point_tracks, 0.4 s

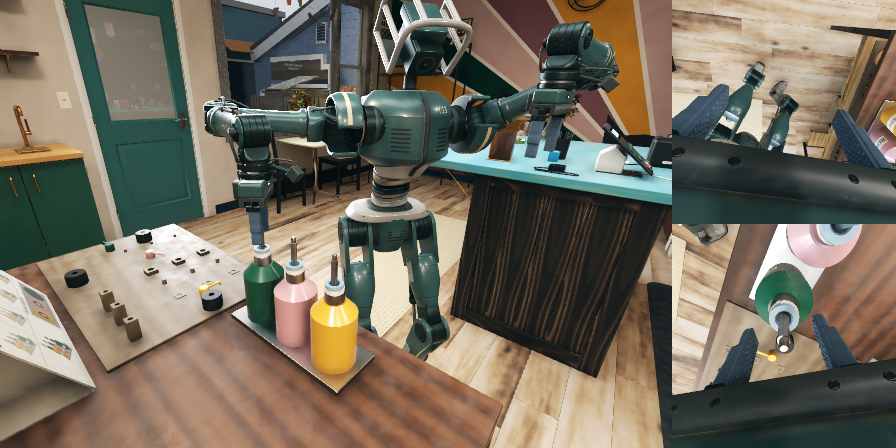R -161 17 698, -1 93 38, 0 38 -93, 59. L 450 -165 716, -1 92 38, -73 25 -63, 110. Base. Camera 1307, 2 -92 -38
0: (255.2, 176.2, 0.653)
1: (263.4, 224.1, 0.735)
2: (255.5, 239.0, 0.661)
10: (555.0, 88.6, 0.670)
11: (529.5, 151.1, 0.675)
12: (549.4, 144.8, 0.757)
base: (0.000, 0.000, 0.000)

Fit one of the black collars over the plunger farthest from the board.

0: (250.9, 156.7, 0.638)
1: (260.2, 207.8, 0.720)
2: (250.8, 221.2, 0.647)
